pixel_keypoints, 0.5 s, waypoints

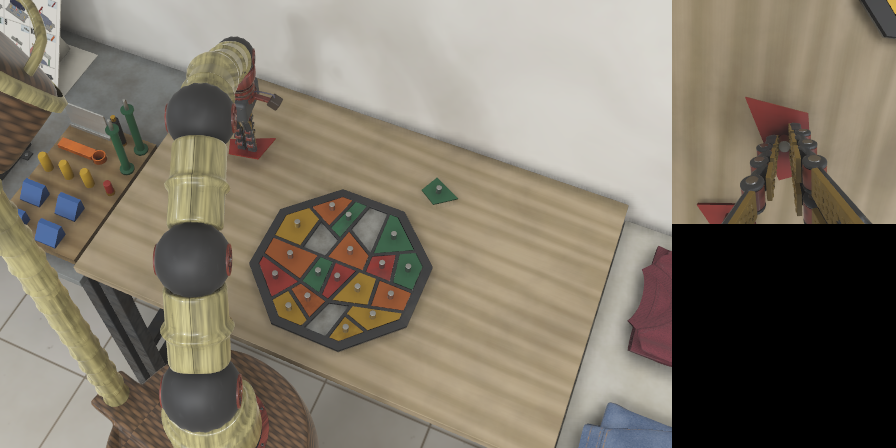R -204 -195 1869, 1 52 85, -27 82 -50, 11. Base. Camera 1550, -1 -53 -85

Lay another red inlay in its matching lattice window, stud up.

R459364469465411467458416473 B500500500
